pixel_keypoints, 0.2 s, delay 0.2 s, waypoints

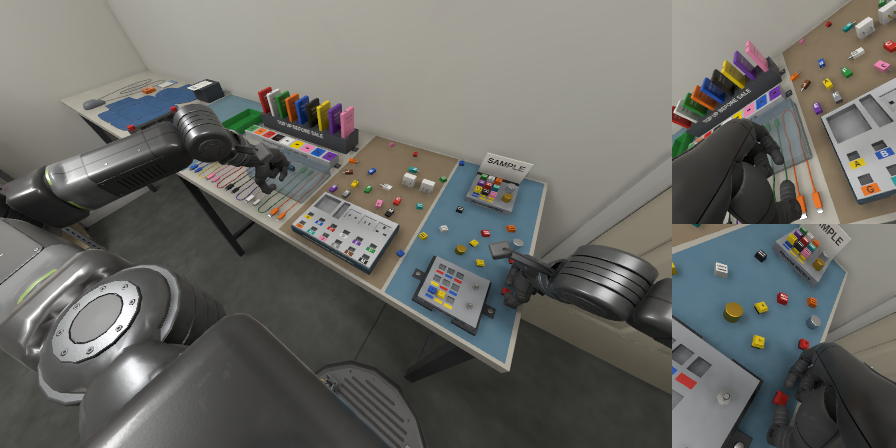R 369 147 483, -2 73 69, 55 -57 62, 10, tips 17 29 106, 18 65 108, 7 43 74, -10 40 66, -21 39 60. L -151 -99 581, 7 63 77, -43 72 -55, 10, tips 18 -29 106, 18 -65 108, 6 -43 74, -10 -40 66, -21 -39 59. Base. Head 37 46. Camera 500, -7 -63 -78

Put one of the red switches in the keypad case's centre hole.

R703552512667608515667596506t500500500i500500500m500500501r500500500l500500500 L427379500437448496445435504t500500500i500500500m500500500r500500500l500500500
